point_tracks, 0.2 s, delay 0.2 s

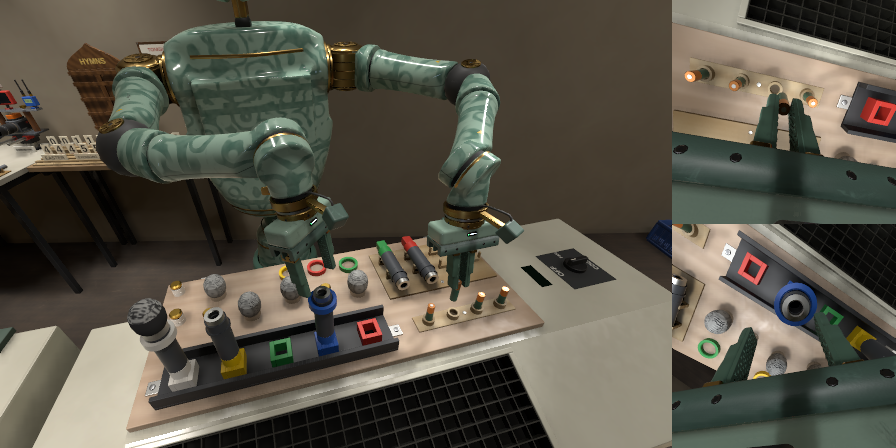R -32 85 501, 20 86 47, -53 50 -69, 64. L 229 105 560, 9 91 40, -97 17 -17, 13. Base. Camera 523, -4 -82 -58
0: (297.5, 211.0, 0.444)
1: (329.4, 259.4, 0.530)
2: (300.7, 290.4, 0.472)
10: (462.9, 220.2, 0.512)
11: (449.8, 281.0, 0.557)
12: (465.5, 277.5, 0.563)
base: (0.000, 0.000, 0.000)

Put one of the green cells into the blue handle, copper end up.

0: (287.5, 201.9, 0.535)
1: (313.0, 243.9, 0.625)
2: (287.4, 268.1, 0.568)
10: (417.2, 205.9, 0.469)
11: (410.1, 272.3, 0.515)
12: (421.1, 270.0, 0.518)
